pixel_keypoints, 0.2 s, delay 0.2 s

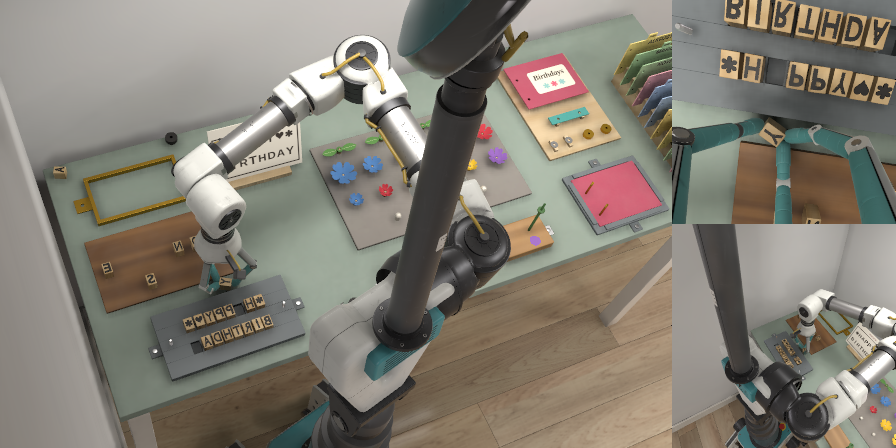R -233 114 1708, -11 50 86, -99 -2 -12, 17, tips 0 -30 201, 6 4 200, -6 3 199. Base. Camera 1572, 11 -50 -86

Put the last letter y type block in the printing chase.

R378542471384588472373584475t500504500i498495498m500498499 B500500500
